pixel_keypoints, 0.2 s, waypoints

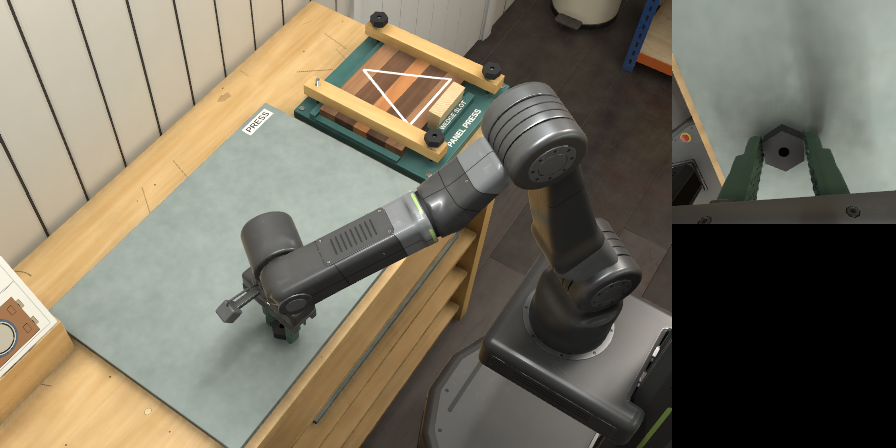R -84 161 1295, 0 59 81, -72 -56 41, 35. Base. Camera 1175, 0 -59 -81

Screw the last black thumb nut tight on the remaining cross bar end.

R440575482455651485435625482
